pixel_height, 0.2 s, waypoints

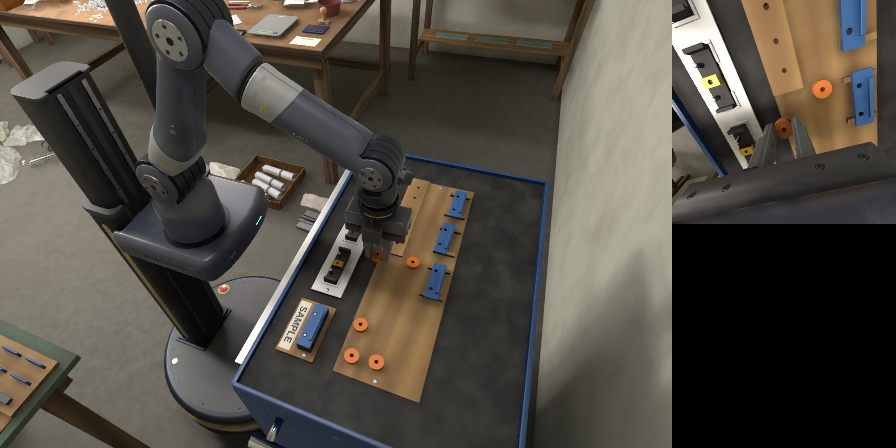R 40 632 489, 0 100 0, 93 -1 -38, 24. Base. Camera 678, -5 74 67, 100 7 0

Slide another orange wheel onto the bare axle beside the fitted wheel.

R375228046500499501490 B500500500
